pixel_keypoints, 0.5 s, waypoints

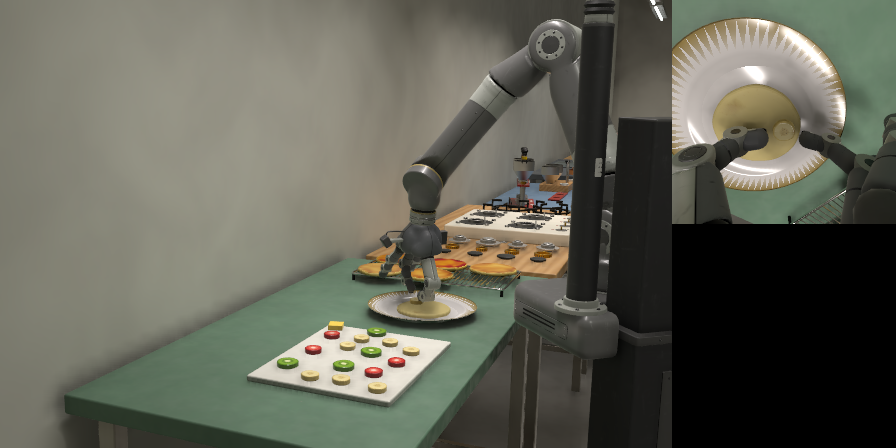R 187 165 1830, -5 96 27, -35 -27 90, 37, tips 0 -31 158, 30 125 156, 0 29 160, -30 125 157. Base. Camera 510, 1 -99 -17

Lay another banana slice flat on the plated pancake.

R572527451573610452563599450t500500500i500499501m500500500r500500501 B500500500
